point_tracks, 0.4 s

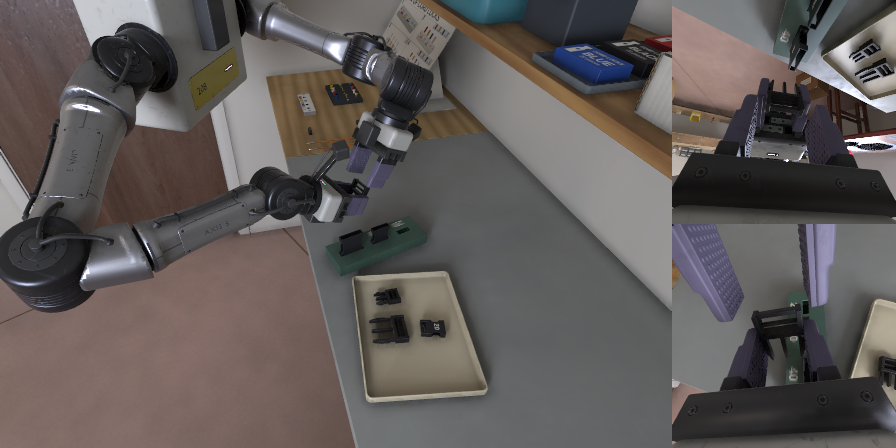R 31 -49 813, 74 1 67, 56 54 -63, 38. L 56 -95 797, -37 84 39, 56 53 -63, 50. Camera 642, -2 -75 -66
0: (301.4, 193.9, 0.732)
1: (342.5, 190.2, 0.831)
2: (360.1, 205.5, 0.794)
10: (391.8, 112.5, 0.751)
11: (376.6, 181.5, 0.775)
12: (353.9, 164.3, 0.819)

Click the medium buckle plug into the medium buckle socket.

0: (301.5, 193.9, 0.732)
1: (343.6, 191.3, 0.829)
2: (358.9, 204.5, 0.797)
10: (387.1, 122.4, 0.759)
11: (372.3, 190.5, 0.783)
12: (350.1, 173.1, 0.827)
